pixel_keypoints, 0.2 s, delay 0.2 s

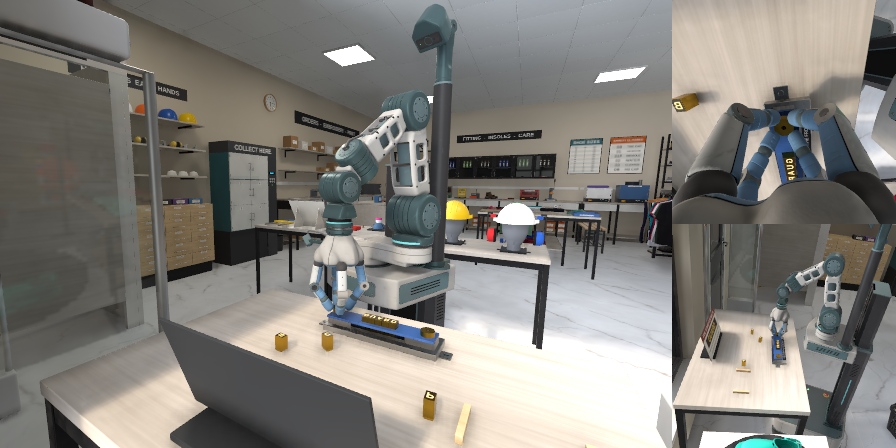R 6 180 718, -1 99 12, 99 -1 11, 23, tips 0 -20 157, 20 0 157, 0 22 157, -22 0 157. Base. Camera 324, 1 -99 -12

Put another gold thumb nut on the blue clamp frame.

R502539500490617500512616501t500498500i502500500m500502500r498500500 B500500500
